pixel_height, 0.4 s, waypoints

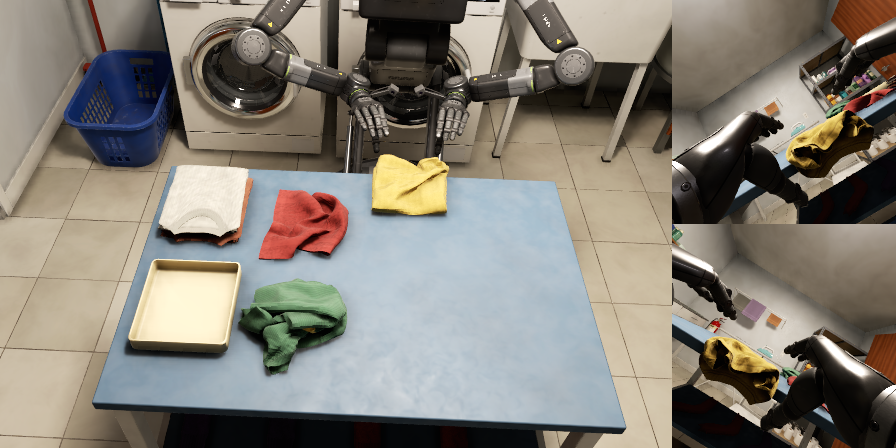R 127 1002 1236, 19 50 -84, 7 -86 -50, 96, tips 15 -12 123, 21 104 125, 4 106 125, -13 107 122, -28 105 102. L 278 1003 1230, -24 51 -82, 11 86 50, 96, tips 16 13 123, 21 -106 124, 4 -106 125, -12 -107 121, -27 -101 104. Base. Camera 1034, 1 73 69, 100 -2 0

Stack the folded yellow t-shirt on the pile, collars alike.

R380153000482498499499t500501500i500501499m500500500r500500499l500500500 L433155000481504503500t500500500i500500500m500501500r500500500l500497498 B501500500
